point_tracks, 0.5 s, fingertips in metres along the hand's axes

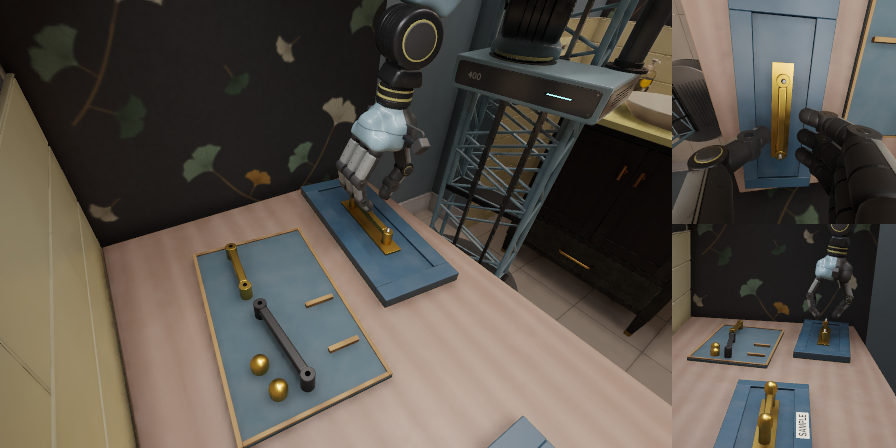R 75 -65 676, -13 80 59, -89 17 -42, 35, tips 0 -30 176, 30 28 178, 0 28 178, -30 28 178. Base. Camera 461, 5 -79 -61
0: (384.8, 133.7, 0.605)
1: (383.4, 188.8, 0.687)
2: (360.4, 192.4, 0.664)
3 thumb: (0.000, -0.030, 0.176)
4 index: (0.030, 0.028, 0.178)
5 middle: (0.000, 0.028, 0.178)
6 ring: (-0.030, 0.028, 0.178)
base: (0.000, 0.000, 0.000)

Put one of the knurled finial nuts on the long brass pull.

0: (385.0, 134.3, 0.605)
1: (392.7, 187.9, 0.697)
2: (350.6, 194.5, 0.655)
3 thumb: (0.000, -0.060, 0.181)
4 index: (0.030, 0.068, 0.181)
5 middle: (0.000, 0.057, 0.183)
6 ring: (-0.030, 0.068, 0.180)
